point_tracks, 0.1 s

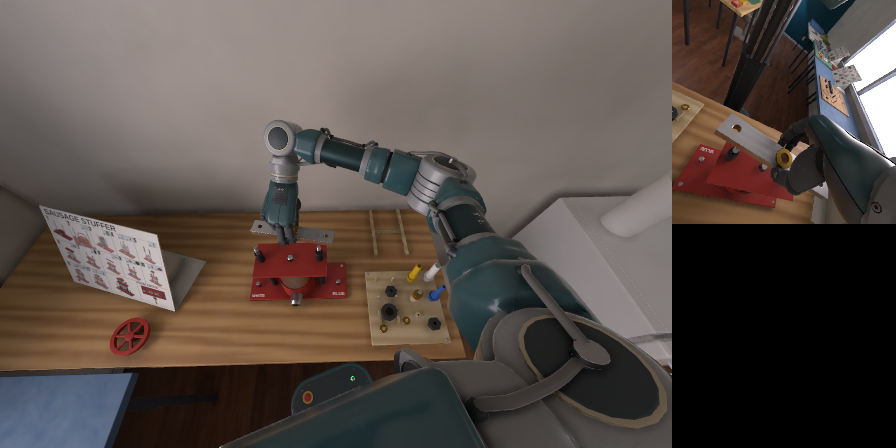R -108 19 605, 0 56 83, -17 82 -55, 28, tips 15 25 124, 23 68 125, 7 68 125, -10 43 55, -22 41 51. Base. Camera 838, 0 -56 -83
0: (283.3, 200.1, 0.505)
1: (294.4, 222.7, 0.618)
2: (289.3, 238.5, 0.592)
3: (0.015, 0.025, 0.124)
4: (0.023, 0.068, 0.125)
5: (0.007, 0.068, 0.125)
6: (-0.010, 0.043, 0.055)
7: (-0.022, 0.041, 0.051)
base: (0.000, 0.000, 0.000)

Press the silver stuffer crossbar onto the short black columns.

0: (274.5, 208.7, 0.515)
1: (285.1, 231.8, 0.623)
2: (283.6, 242.9, 0.605)
3: (0.019, 0.062, 0.109)
4: (0.021, 0.049, 0.119)
5: (0.006, 0.048, 0.117)
